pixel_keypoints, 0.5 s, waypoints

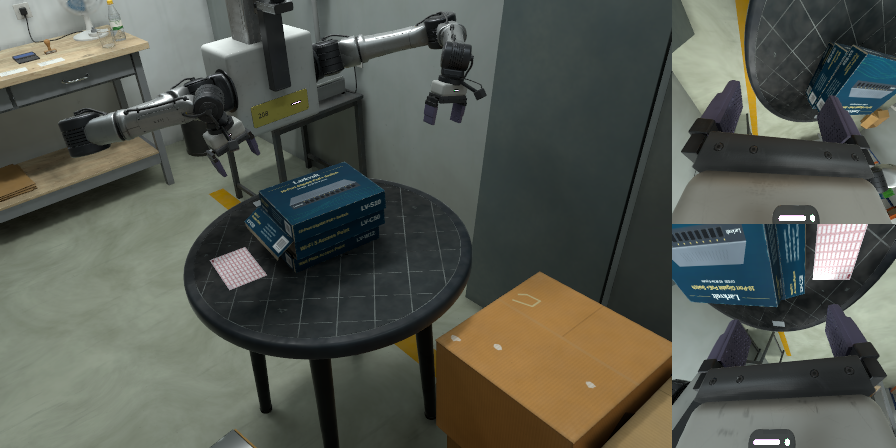R -256 -167 1538, 30 72 62, -78 56 -28, 94. L 304 -300 1672, -12 90 42, -82 14 -55, 94. Base. Camera 1724, -9 -84 -54

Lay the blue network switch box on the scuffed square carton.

R394375510436401506405444518 L578305505550363498579370500 B500500500
